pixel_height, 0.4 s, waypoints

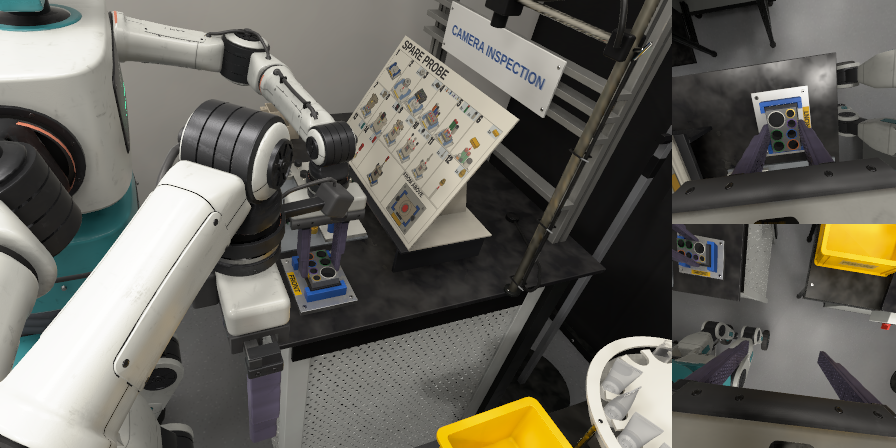R -53 429 283, 0 100 0, 35 0 -93, 128. L 27 608 623, 0 100 0, -94 0 -35, 50. Base. Camera 653, 6 63 78, 100 -9 0

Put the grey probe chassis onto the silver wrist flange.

R246366224 L318265044500500500515 B500500500
